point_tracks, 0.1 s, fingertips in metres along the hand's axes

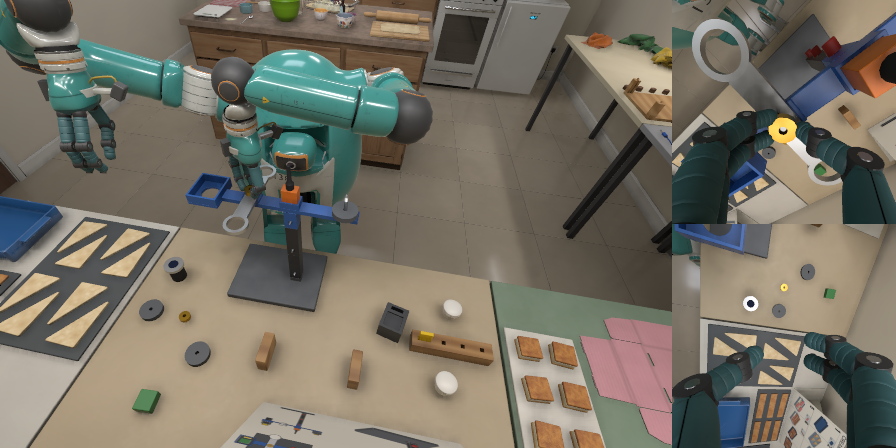R -424 -119 605, -2 82 57, 9 56 -82, 38, tips 0 -28 145, 12 27 147, -12 27 147. L -184 -78 720, -8 66 75, 58 64 -50, 17, tips 0 18 144, 12 -14 147, -12 -16 146. Base. Camera 805, 4 -68 -73
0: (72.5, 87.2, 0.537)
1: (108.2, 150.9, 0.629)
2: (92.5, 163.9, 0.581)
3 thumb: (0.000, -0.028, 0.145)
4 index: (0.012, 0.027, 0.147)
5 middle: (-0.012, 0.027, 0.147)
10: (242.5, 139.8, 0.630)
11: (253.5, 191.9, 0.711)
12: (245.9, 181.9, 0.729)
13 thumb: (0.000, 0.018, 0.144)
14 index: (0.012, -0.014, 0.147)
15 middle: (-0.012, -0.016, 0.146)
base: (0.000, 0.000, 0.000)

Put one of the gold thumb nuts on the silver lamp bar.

0: (72.5, 87.4, 0.537)
1: (108.3, 150.9, 0.630)
2: (92.4, 164.1, 0.581)
3 thumb: (0.000, -0.028, 0.146)
5 middle: (-0.012, 0.027, 0.146)
10: (240.5, 139.4, 0.629)
11: (248.8, 190.0, 0.712)
12: (249.2, 183.1, 0.726)
13 thumb: (0.000, -0.001, 0.136)
14 index: (0.012, 0.001, 0.140)
15 middle: (-0.012, 0.000, 0.139)
